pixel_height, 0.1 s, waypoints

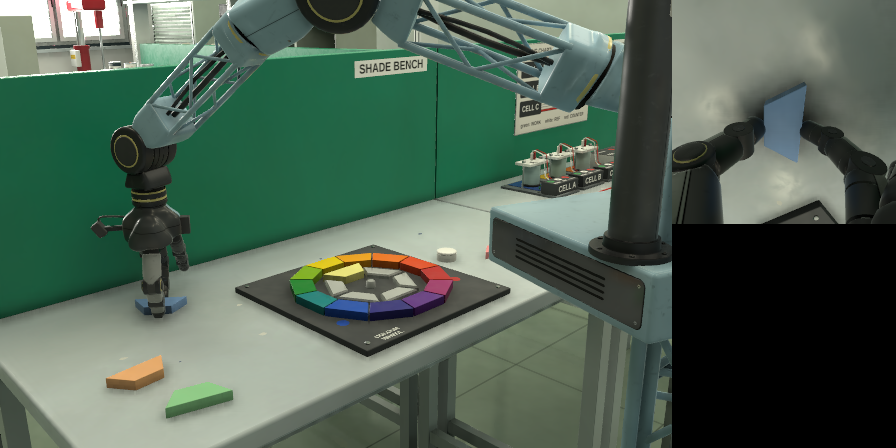R -331 483 1180, 0 100 2, -10 -2 99, 35, tips 0 -32 177, 30 125 157, 0 27 179, -30 125 157. Base. Camera 496, -1 29 96, 100 3 0

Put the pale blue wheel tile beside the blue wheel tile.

R159291024500501501486t500504500i500500500m500488496r500500500 B500500501
